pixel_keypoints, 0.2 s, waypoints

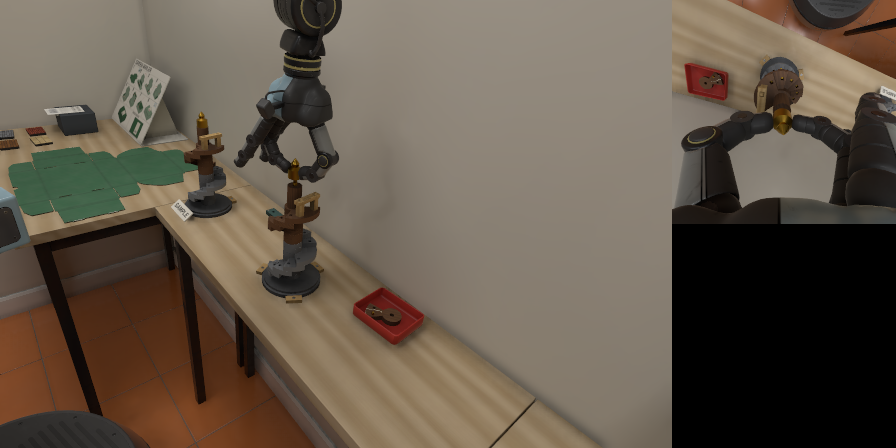R -77 -93 755, -12 84 52, -83 -38 41, 20, tips 0 -25 158, 30 105 172, 0 19 160, -30 96 175. Camera 550, 9 -86 -50

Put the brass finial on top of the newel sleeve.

R460332509463431508452426501t500505499i500503498m500491496r500498501
